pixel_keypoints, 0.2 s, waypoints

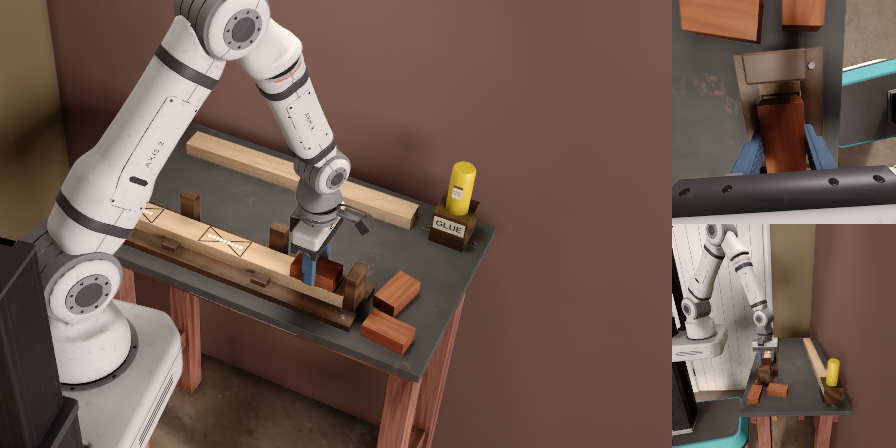R -35 76 1704, -6 74 67, -41 59 -69, 43. Camera 1259, 7 -74 -67

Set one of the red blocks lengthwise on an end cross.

R482486500489545503469586497
